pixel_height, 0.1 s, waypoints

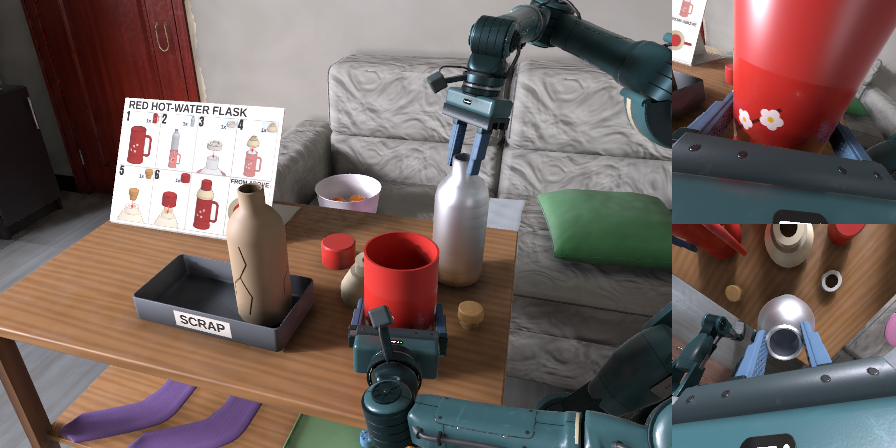R 208 360 854, -17 98 -10, -50 0 87, 41. L 78 505 637, 15 6 99, 99 1 -16, 105. Base. Camera 596, -2 48 88, 100 4 0

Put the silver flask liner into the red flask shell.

R463156248500500500491 L399310091499500499490 B500500500
